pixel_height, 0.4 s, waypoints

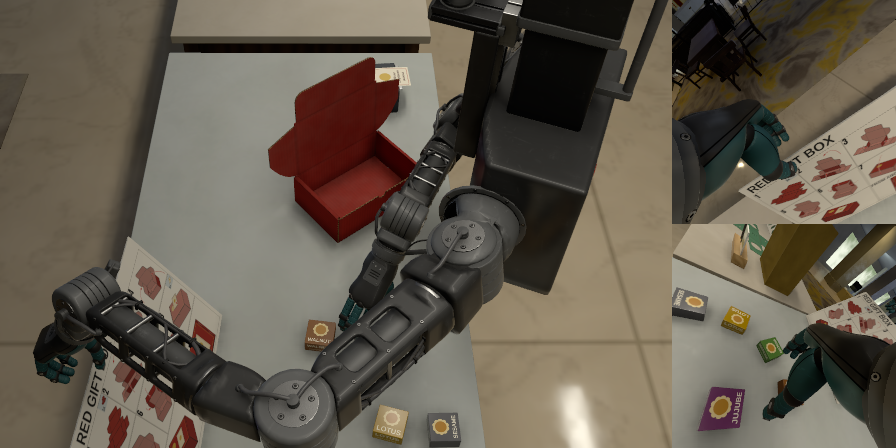R 75 1294 841, -8 100 3, -54 -1 -84, 88, tips 15 -5 125, 21 99 126, 4 98 125, -12 99 122. L -401 1121 634, 21 98 -2, 98 -21 -8, 35, tips 15 -22 124, 21 -71 125, 4 -72 125, -12 -73 122. Base. Camera 1416, 1 77 64, 100 -1 0

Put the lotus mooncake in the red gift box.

R387382085503476500499t500500500i501499500m500500500r500500500 L094349334501506504499t500500500i500499500m500500500r500500500 B500500500
